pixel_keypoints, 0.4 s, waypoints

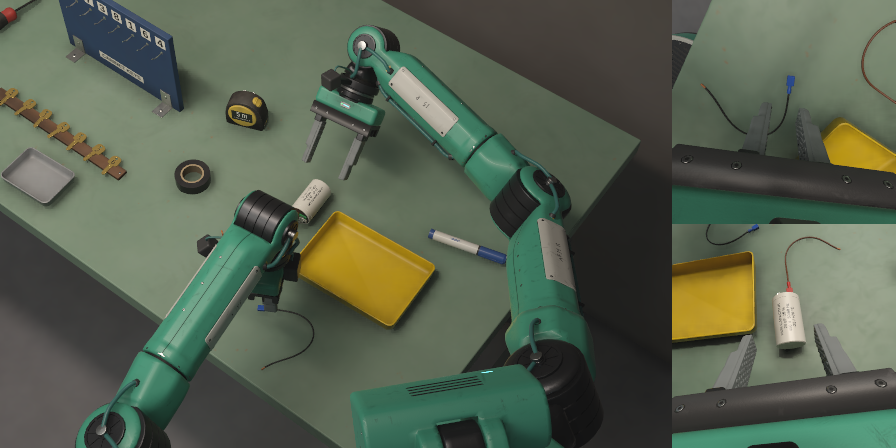R -16 -101 1884, -37 90 23, -85 -43 29, 62. L -99 112 1762, 0 56 83, 18 -82 55, 26. Camera 2427, 1 -56 -83

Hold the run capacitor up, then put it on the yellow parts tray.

R511333511504444511466415510 L432556516438599514434633516
